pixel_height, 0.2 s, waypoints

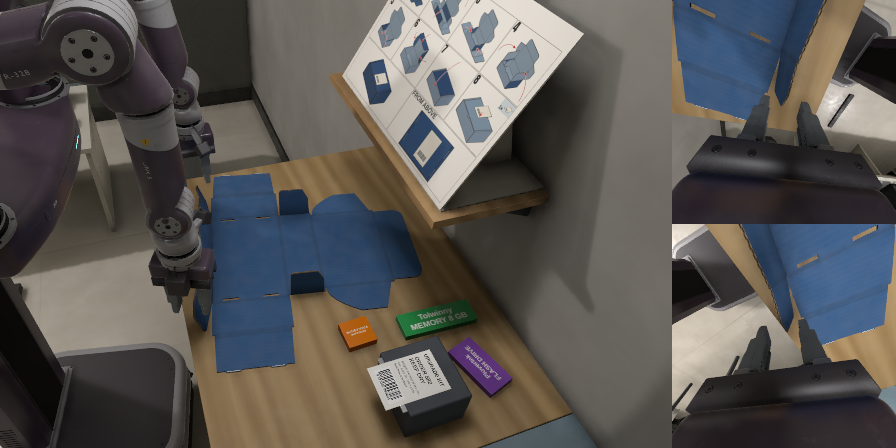R -214 769 582, 0 100 0, 100 0 -5, 41. L -272 765 924, -1 100 0, -93 -1 -36, 40. Base. Camera 846, 4 69 72, 100 -5 0

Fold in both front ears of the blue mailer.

R195313049500498499475 L197186053500502499476 B500500500
